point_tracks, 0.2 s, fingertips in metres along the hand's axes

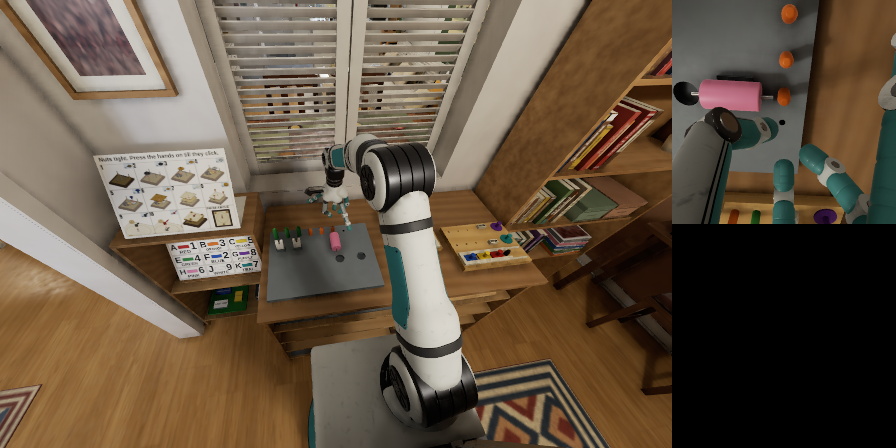R -8 -51 924, -2 66 75, 67 -55 50, 27, tips 0 -21 146, 111 -36 131, 13 17 147, -13 17 146, -113 -37 129. Base. Head -8 48. Camera 809, 2 -66 -75
0: (333.3, 187.9, 0.834)
1: (329.1, 213.5, 0.912)
2: (336.8, 207.6, 0.935)
3 thumb: (0.000, -0.021, 0.146)
4 index: (0.111, -0.036, 0.131)
5 middle: (0.013, 0.017, 0.147)
6 ring: (-0.013, 0.017, 0.146)
7 little: (-0.113, -0.037, 0.129)
base: (0.000, 0.000, 0.000)
head: (-0.141, 0.838)

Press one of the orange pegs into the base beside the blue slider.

0: (332.2, 197.4, 0.868)
1: (328.4, 221.4, 0.946)
2: (335.7, 215.4, 0.970)
3 thumb: (0.000, -0.022, 0.146)
4 index: (0.113, -0.037, 0.129)
5 middle: (0.013, 0.018, 0.147)
6 ring: (-0.013, 0.018, 0.146)
7 little: (-0.114, -0.037, 0.128)
